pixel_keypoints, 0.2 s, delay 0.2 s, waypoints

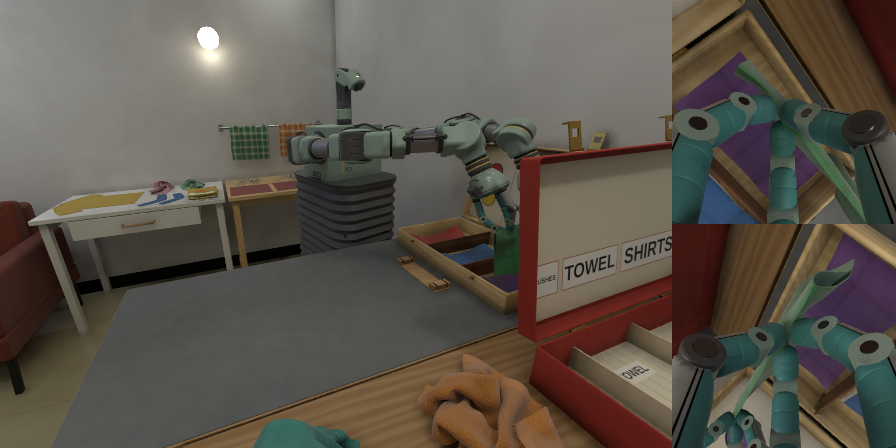R 424 6 761, 41 91 -6, -18 14 97, 6, tips 0 -6 145, 10 7 147, -11 8 148. L 575 -19 813, 38 92 -6, 20 -15 -97, 5, tips 0 6 145, 10 -8 147, -10 -7 147. Base. Camera 484, -3 -94 -34

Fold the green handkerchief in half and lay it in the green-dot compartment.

R652440491678504487672506478t500503498i500498500m501498500 L700429492724490488718491479t500496498i500501500m501502500 B500501500
